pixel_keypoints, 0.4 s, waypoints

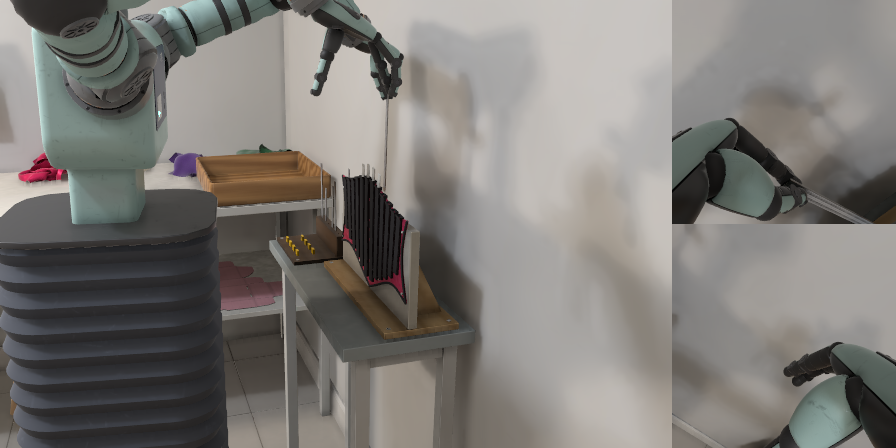R 24 -179 915, 0 96 30, 99 -4 14, 81, tips 13 -10 103, 18 89 104, 3 90 105. L 96 -244 1294, 7 93 36, -92 20 -33, 0, tips 13 -33 105, 15 -43 106, 6 -37 56. Base. Camera 581, 0 -96 -29

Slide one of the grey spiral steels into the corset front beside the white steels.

R518154499t500500500 L547219504546318504555316504t502493498i501507498m500500501 B500500500
